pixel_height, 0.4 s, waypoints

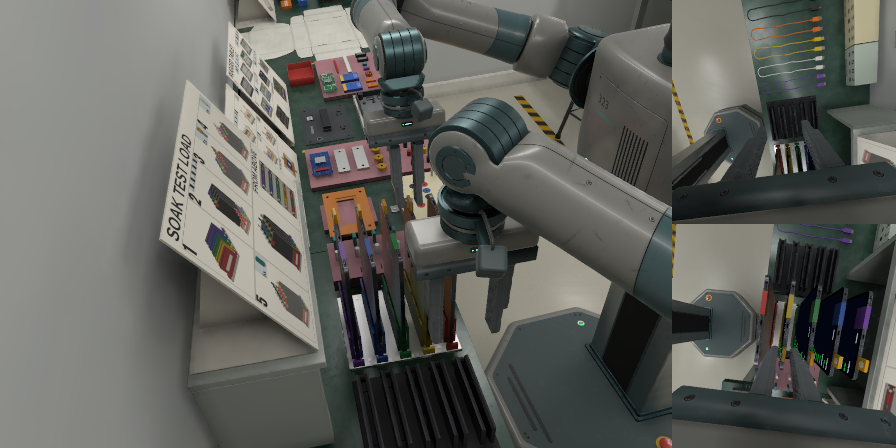R 65 613 762, 2 99 -15, -99 0 -14, 22. L 99 539 415, 0 100 0, -99 0 -14, 60. Camera 893, -7 65 75, 99 11 0

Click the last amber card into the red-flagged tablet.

R403175288500500500500 L463324355
